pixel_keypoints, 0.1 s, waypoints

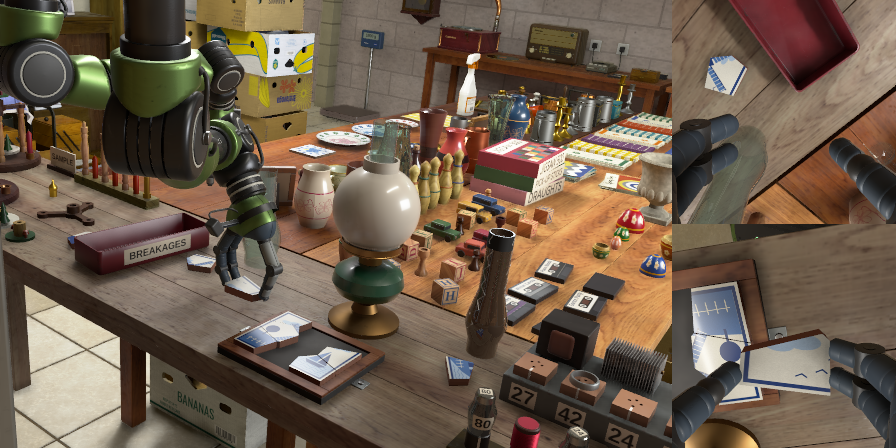R -146 97 1183, -10 93 35, -77 -29 57, 60, tips 0 -39 145, 12 39 147, -12 39 147. L -243 -106 1469, -9 93 35, -9 -35 93, 66, tips 0 42 145, 12 -41 147, -12 -41 147. Base. Camera 1380, 9 -93 -34

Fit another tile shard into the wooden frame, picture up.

R453507462466620470432603455t500512499i500490499m500490499 L383335500383412502380431498t500500500i500500500m500499500 B499500500
